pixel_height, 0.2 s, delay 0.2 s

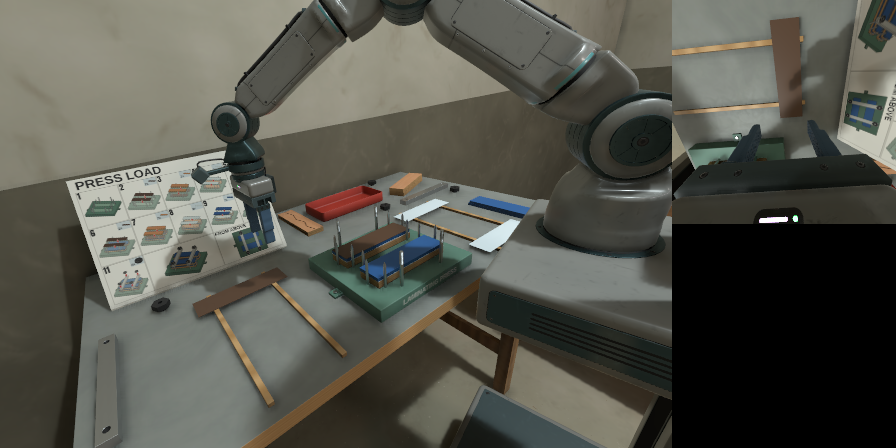R -185 271 588, 1 100 -1, -59 1 81, 66. Base. Camera 404, -4 42 91, 99 10 0

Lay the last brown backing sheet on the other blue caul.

R243259075500500501500 B500500500
